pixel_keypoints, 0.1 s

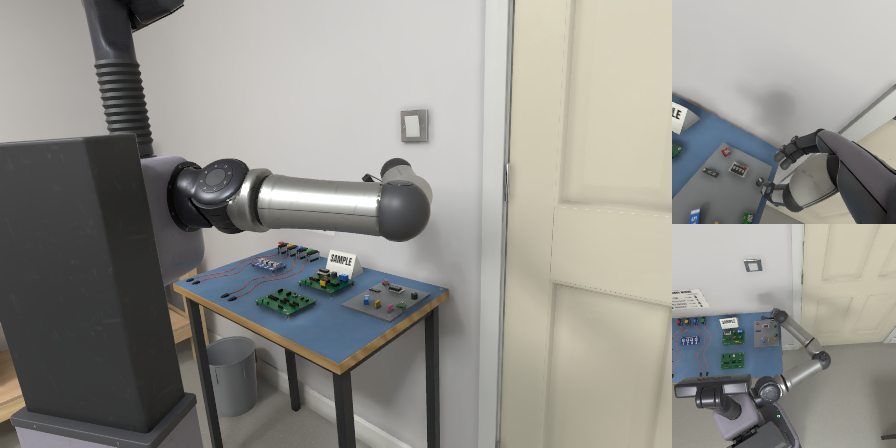R 162 28 1034, -22 86 46, 80 -10 59, 26, tips 13 20 104, 20 58 105, 5 59 105, -8 34 56. Base. Camera 495, -7 -97 -25

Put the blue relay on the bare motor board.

R576463511557531502572526507t500500500i500501500m500501500r500500500 B500500500
